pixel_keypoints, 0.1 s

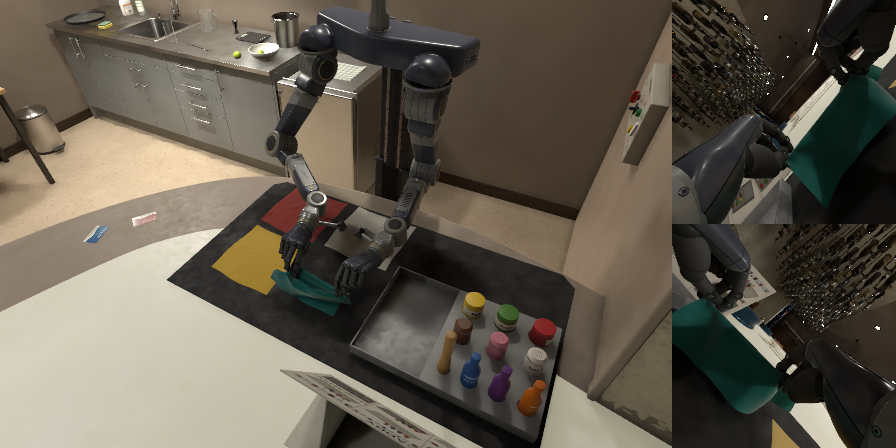R -128 136 1213, -33 94 2, -12 -2 -99, 0, tips 15 56 118, 27 56 126, 4 42 119, -10 43 56, -22 42 51. L 22 191 1143, -34 94 2, 62 20 76, 0, tips 17 -58 117, 25 -60 125, 5 -40 118, -10 -43 56, -22 -42 51. Base. Camera 989, -4 -74 -67

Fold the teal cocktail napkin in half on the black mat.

R472509513459566513457567513t504514491i493481492m501498498r500499500l500500500 L525539515512600514508599514t502488492i496517494m500501499r500500500l501501500
